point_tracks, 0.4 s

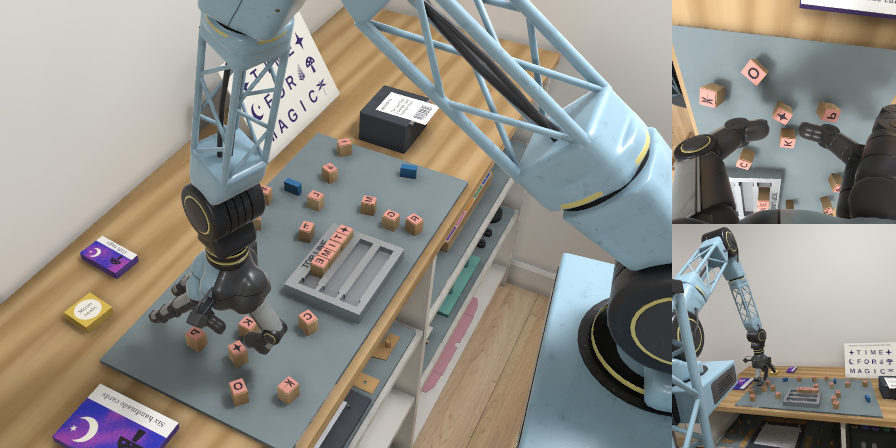R -155 172 1189, -3 73 68, -89 -33 30, 35, tips 0 -30 158, 30 123 158, 0 28 160, -30 124 157. Base. Camera 996, 0 -74 -67
0: (229.5, 282.4, 1.107)
1: (249.6, 341.9, 1.181)
2: (218.9, 328.6, 1.198)
3: (0.000, -0.030, 0.158)
4: (0.030, 0.123, 0.158)
5: (0.000, 0.028, 0.160)
6: (-0.030, 0.124, 0.157)
base: (0.000, 0.000, 0.000)

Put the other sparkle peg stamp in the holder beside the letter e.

0: (228.7, 288.2, 1.112)
1: (244.3, 351.0, 1.181)
2: (225.5, 327.8, 1.212)
3: (0.000, -0.030, 0.157)
4: (0.030, 0.126, 0.156)
